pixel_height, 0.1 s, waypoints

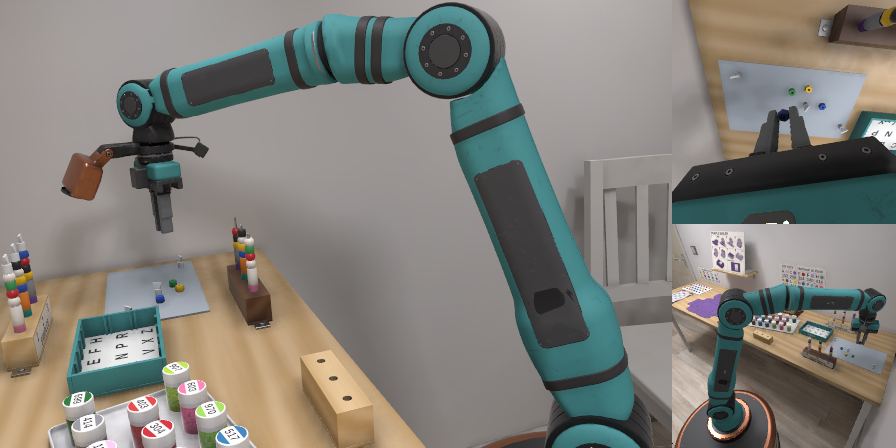R -336 258 1050, -1 100 0, 62 1 -79, 16. Base. Camera 379, -1 25 97, 100 6 0

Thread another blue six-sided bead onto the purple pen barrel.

R186214142500516499485 B500499500
